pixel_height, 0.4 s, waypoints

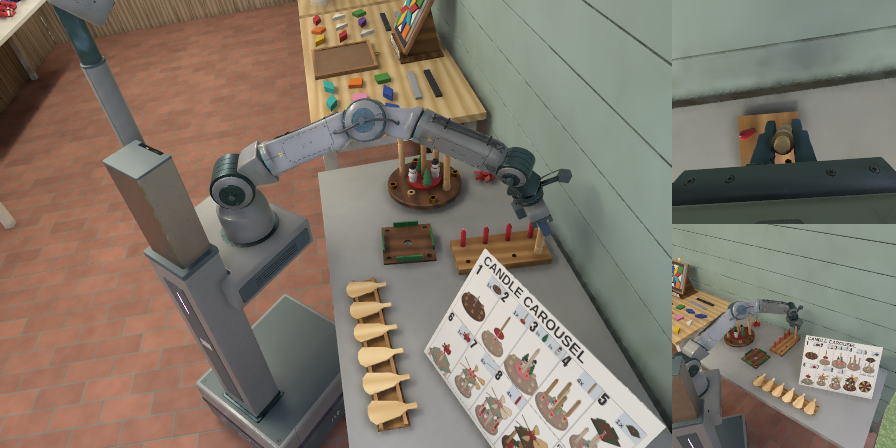R 395 915 902, 41 91 2, 4 0 -100, 18. Base. Camera 1027, -10 67 73, 99 14 0

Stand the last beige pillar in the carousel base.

R540208164500499500483 B500500500
